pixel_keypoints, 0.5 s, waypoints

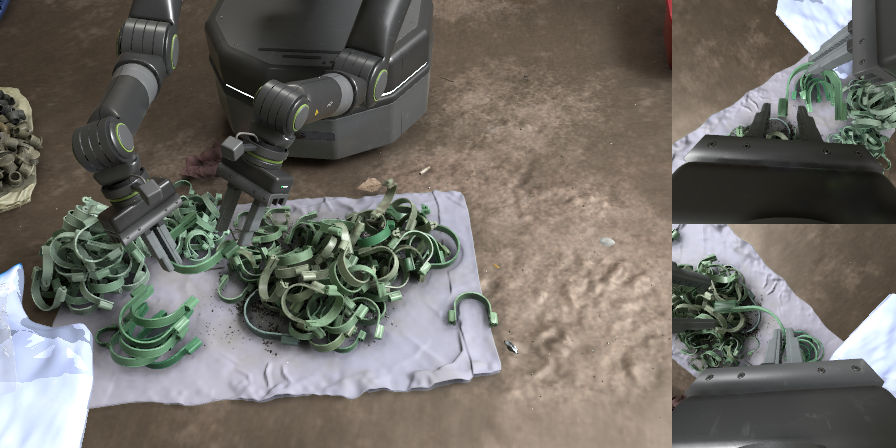R -259 57 1055, 33 81 49, -64 57 -51, 6. L -160 11 1063, -38 88 30, -77 -48 43, 38. Camera 1038, -5 -68 -73

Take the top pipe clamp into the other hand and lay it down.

R298458500 L421430512382518512408544512
